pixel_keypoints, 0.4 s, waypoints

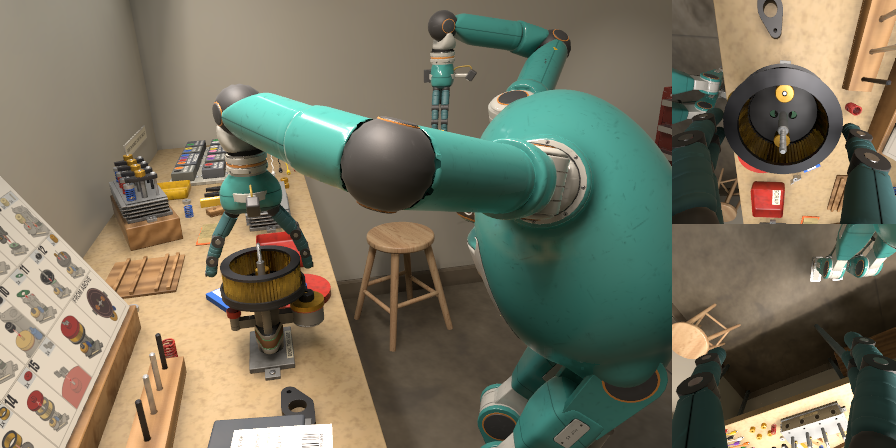R 275 -265 1405, 7 93 37, -26 38 -89, 126, tips 0 -75 146, 12 74 147, -12 74 147. L -118 59 841, 6 93 37, -99 11 -11, 126, tips 0 75 146, 12 -74 146, -12 -74 147. Base. Camera 1374, -6 -93 -37

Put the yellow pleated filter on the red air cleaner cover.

R605276500 L414447500381563501465549499t500488500i500512500m500512500 B500500500
